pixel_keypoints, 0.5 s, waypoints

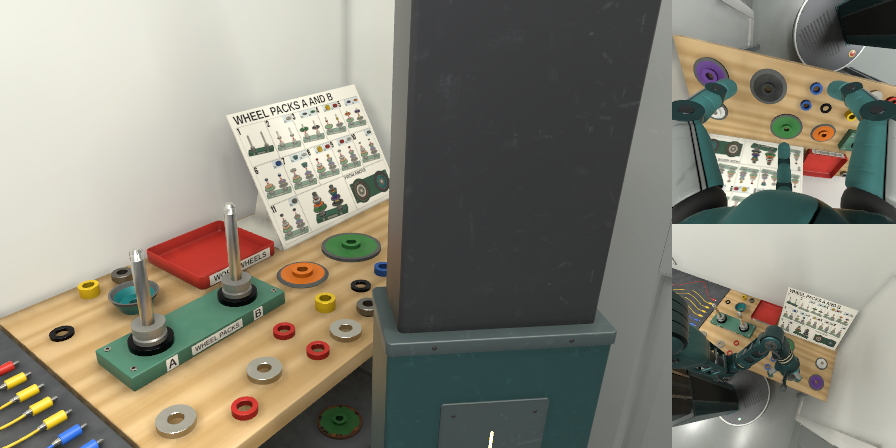R 220 -116 1019, 2 91 42, -85 23 -47, 113, tips 0 -68 153, 55 32 153, -55 32 153. Base. Camera 541, -1 -91 -41

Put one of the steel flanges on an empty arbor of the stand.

R565347473579436479543461469t500515500i487493500m513493500 B500500500
